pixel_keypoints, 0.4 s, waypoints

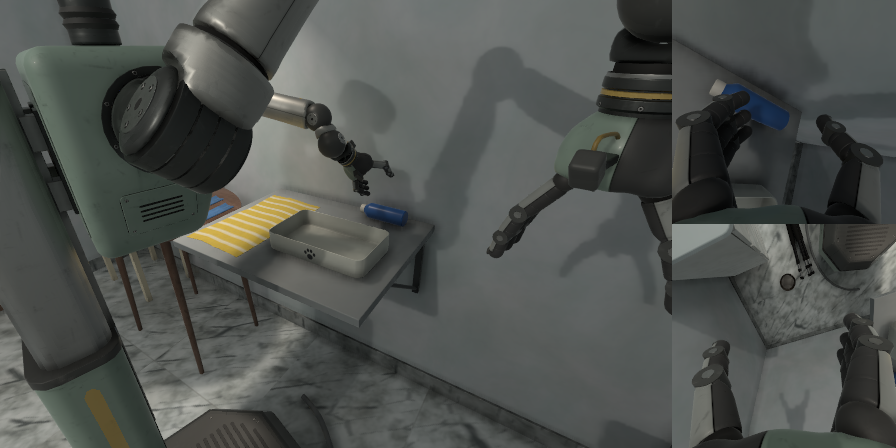R 246 40 333, 2 89 46, -67 -33 66, 126, tips 0 -75 145, 23 74 147, 0 74 147, -23 74 147. L 134 -141 1080, 63 34 70, 77 -39 -50, 77, tips 0 48 145, 23 -46 147, 0 -46 147, -23 -47 147. Base. Camera 1338, -2 -89 -46

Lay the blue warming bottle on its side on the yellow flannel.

R788380500 L525406503553424524527455490t500500500i500500500m500500500r500500500 B500500500
